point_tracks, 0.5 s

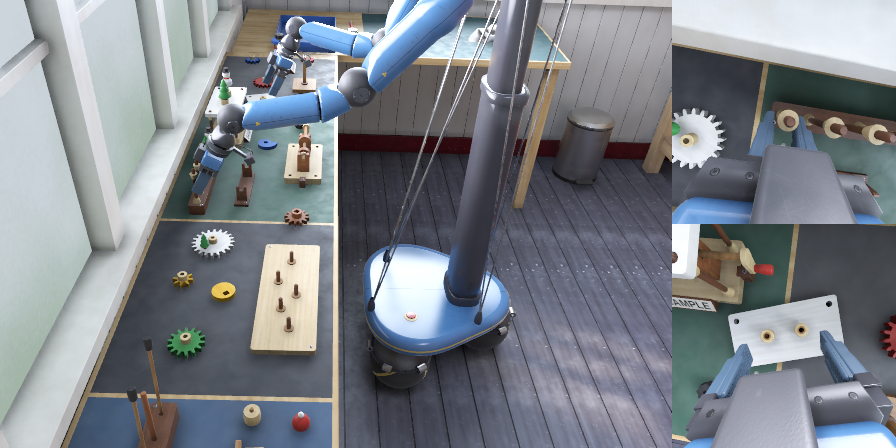R -234 -490 2113, -45 78 43, -29 -58 76, 94. L -364 -103 1585, -49 70 52, 1 -59 80, 27. Base. Camera 1774, 3 -80 -59
0: (283.1, 54.7, 2.062)
1: (272.5, 91.9, 2.069)
2: (266.0, 79.0, 2.156)
10: (215.7, 150.1, 1.522)
11: (200.2, 179.8, 1.603)
12: (196.9, 189.3, 1.566)
base: (0.000, 0.000, 0.000)

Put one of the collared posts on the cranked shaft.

0: (283.2, 54.7, 2.062)
1: (272.5, 91.8, 2.069)
2: (266.0, 78.9, 2.156)
10: (214.8, 152.0, 1.526)
11: (198.4, 184.3, 1.597)
12: (197.0, 188.4, 1.581)
base: (0.000, 0.000, -0.001)
